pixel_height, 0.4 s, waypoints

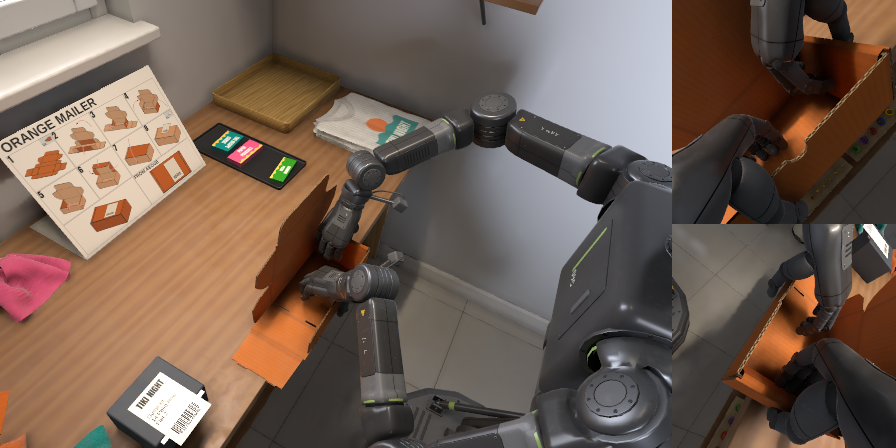R 98 816 683, 6 97 24, -51 24 -82, 23, tips 15 27 124, 21 64 125, 4 65 125, -12 70 122, -28 64 110. L 68 839 550, -2 100 2, 72 2 -69, 64, tips 15 -7 124, 21 -87 125, 4 -86 125, -12 -87 122, -26 -83 111. Base. Camera 856, 8 73 68, 99 -10 0

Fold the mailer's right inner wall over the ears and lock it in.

R341247040500500500483t501514496i500494498m500493498r500497499l501497500 L327302007498500497505t499500500i500500500m500491503r500500500l499497499 B500500500
